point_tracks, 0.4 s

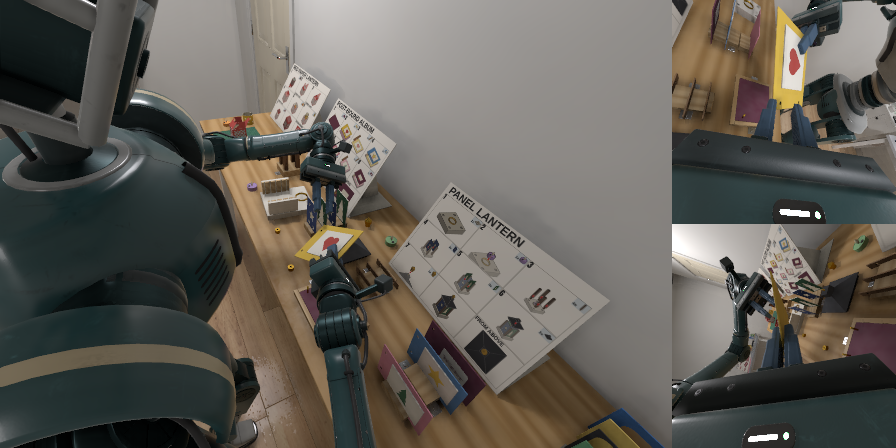R -4 59 653, -4 -50 87, 50 74 45, 4. L -31 -40 769, 2 93 -36, -87 -16 -47, 22. Base. Camera 714, 7 -75 -66
0: (335.6, 290.5, 0.549)
1: (330.2, 247.3, 0.648)
2: (336.0, 255.3, 0.659)
10: (322.0, 164.4, 0.812)
11: (314.8, 205.0, 0.759)
12: (329.9, 208.2, 0.778)
base: (0.000, 0.000, 0.000)

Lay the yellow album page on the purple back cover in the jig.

0: (327.1, 327.5, 0.575)
1: (332.0, 278.9, 0.671)
2: (334.4, 285.7, 0.681)
10: (316.0, 183.4, 0.800)
11: (311.1, 230.2, 0.780)
12: (326.2, 229.8, 0.799)
